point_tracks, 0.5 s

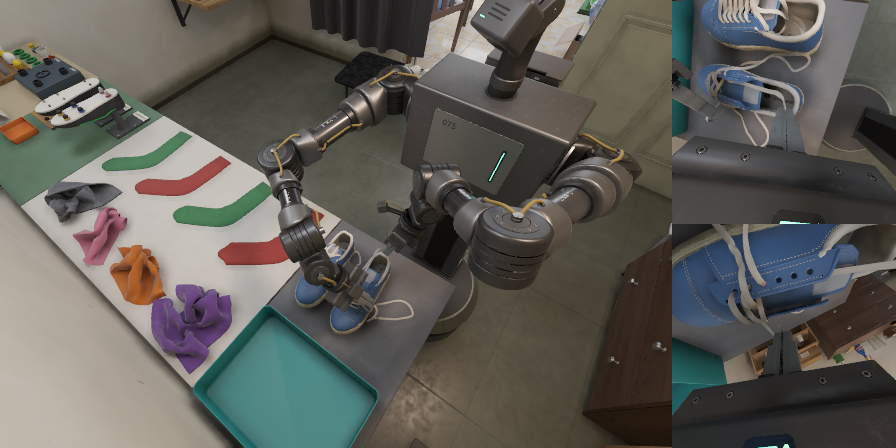R 89 209 839, 65 55 53, 55 -82 17, 1. L 148 75 886, -32 58 75, 58 -51 63, 0. Base. Camera 920, -4 -56 -83
0: (339.4, 280.8, 0.775)
1: (366.0, 304.2, 0.837)
2: (370.2, 297.4, 0.841)
10: (408.0, 225.1, 0.796)
11: (388.8, 247.3, 0.892)
12: (385.5, 251.3, 0.880)
base: (0.000, 0.000, 0.000)

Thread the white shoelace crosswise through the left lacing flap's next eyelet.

0: (339.3, 280.7, 0.779)
1: (364.1, 302.6, 0.848)
2: (368.0, 296.2, 0.851)
10: (408.1, 225.2, 0.795)
11: (389.0, 247.4, 0.892)
12: (385.6, 251.4, 0.880)
